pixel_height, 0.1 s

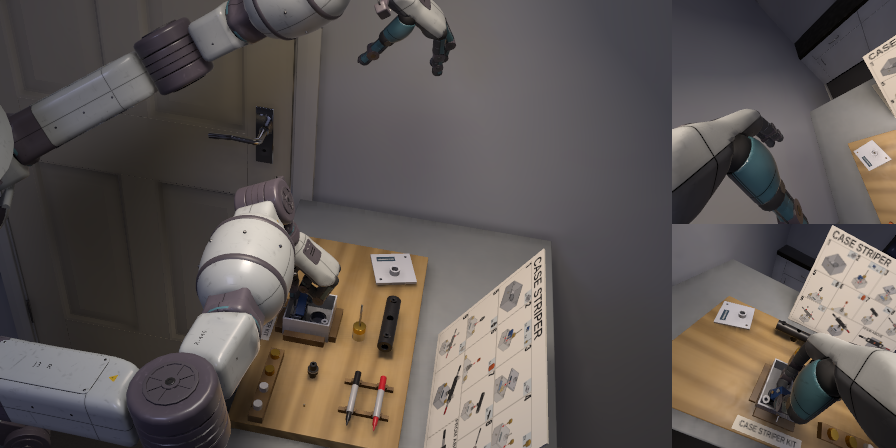R 5 1071 1104, -19 97 18, 94 23 -24, 1, tips 21 43 153, 29 72 155, 9 56 79. L 166 680 1333, -21 93 30, -97 -16 -21, 119, tips 21 14 152, 30 -130 154, 6 -130 154. Base. Camera 1157, 4 63 78, 100 -6 0

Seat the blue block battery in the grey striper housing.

R304295086501500506499t506528489i500473488m500500500 L402060477t500500500 B500500500
